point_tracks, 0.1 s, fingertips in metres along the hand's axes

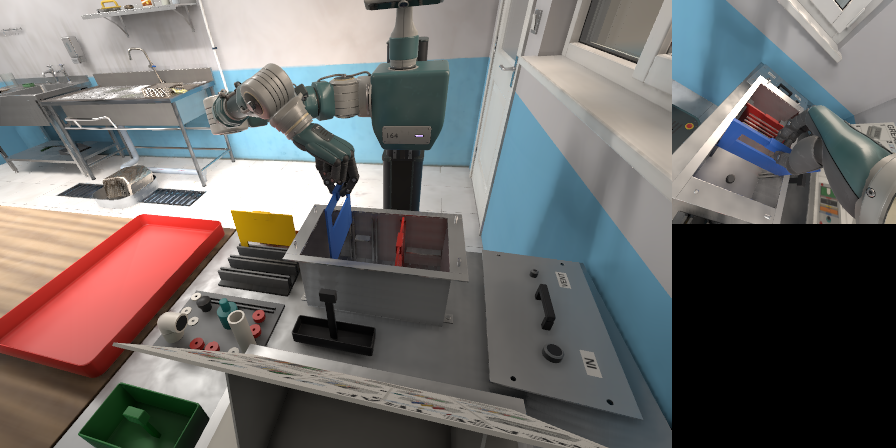R 5 -75 639, 11 81 57, 95 8 -29, 7, tips 14 35 124, 23 57 126, 6 57 126, -10 42 56, -22 42 51. Base. Camera 587, -9 -81 -58
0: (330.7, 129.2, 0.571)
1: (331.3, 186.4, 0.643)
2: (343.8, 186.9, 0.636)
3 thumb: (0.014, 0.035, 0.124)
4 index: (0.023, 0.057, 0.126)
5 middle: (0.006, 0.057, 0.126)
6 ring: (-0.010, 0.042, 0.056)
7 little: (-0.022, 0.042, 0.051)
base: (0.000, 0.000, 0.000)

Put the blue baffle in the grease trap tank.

0: (332.3, 149.5, 0.594)
1: (334.2, 202.5, 0.666)
2: (343.2, 203.1, 0.660)
3 thumb: (0.016, 0.051, 0.118)
4 index: (0.022, 0.048, 0.123)
5 middle: (0.005, 0.050, 0.122)
7 little: (-0.021, 0.041, 0.051)
